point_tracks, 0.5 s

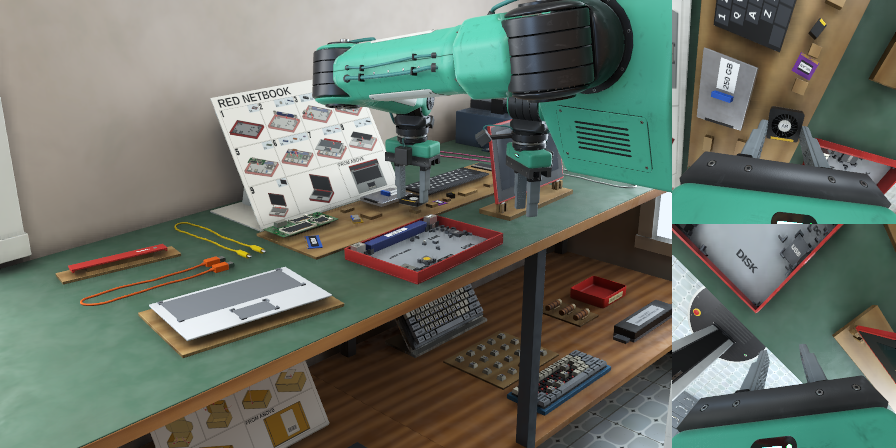R 378 -35 1606, 3 95 32, -20 -31 93, 45. L 165 -63 1749, 3 94 34, 79 18 -59, 47. Base. Camera 582, -3 -94 -34
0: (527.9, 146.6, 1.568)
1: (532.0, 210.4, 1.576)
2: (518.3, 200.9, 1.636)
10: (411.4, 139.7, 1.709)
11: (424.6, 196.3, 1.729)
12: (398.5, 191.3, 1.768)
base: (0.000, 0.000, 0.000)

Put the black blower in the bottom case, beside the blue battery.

0: (527.9, 146.6, 1.567)
1: (532.0, 210.4, 1.576)
2: (518.3, 200.9, 1.636)
10: (417.1, 133.8, 1.657)
11: (423.7, 193.6, 1.671)
12: (410.7, 185.9, 1.725)
